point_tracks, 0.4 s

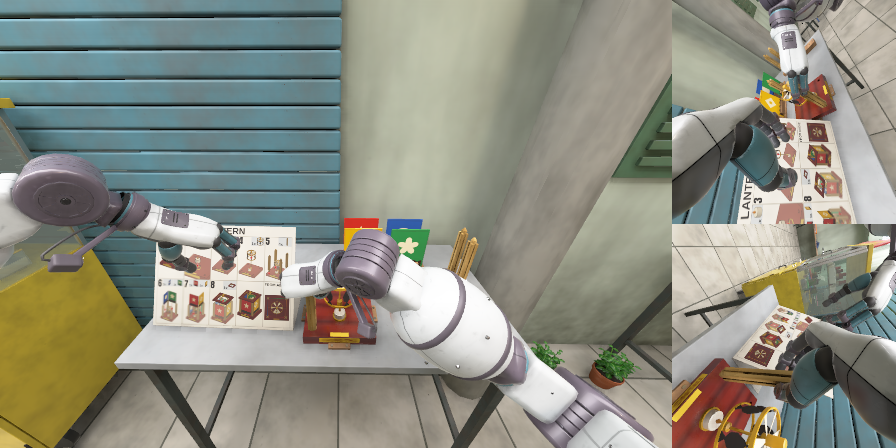R -66 154 549, 0 33 94, -100 0 0, 17, tips 22 38 153, 34 76 154, 9 76 154. L -287 87 503, -14 63 77, -93 17 -31, 50, tips 21 -23 153, 34 -93 155, 9 -94 155. Base. Head 0 29. Camera 588, 0 -88 -48
0: (301.2, 282.0, 0.436)
1: (315.8, 285.9, 0.549)
2: (300.7, 285.9, 0.549)
3: (0.022, 0.038, 0.153)
4: (0.034, 0.076, 0.154)
5: (0.009, 0.076, 0.154)
10: (188.0, 229.5, 0.411)
11: (189.5, 265.4, 0.492)
12: (224.3, 258.2, 0.514)
13: (0.021, -0.023, 0.153)
14: (0.034, -0.093, 0.155)
15: (0.009, -0.094, 0.155)
base: (0.000, 0.000, 0.000)
head: (0.001, 0.498)

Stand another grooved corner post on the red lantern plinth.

0: (301.6, 285.5, 0.441)
1: (313.0, 288.7, 0.554)
2: (303.9, 288.7, 0.554)
3: (0.022, 0.050, 0.150)
4: (0.032, 0.071, 0.153)
5: (0.009, 0.070, 0.152)
10: (187.9, 229.5, 0.411)
11: (189.4, 265.5, 0.492)
12: (224.4, 258.2, 0.514)
13: (0.022, -0.022, 0.154)
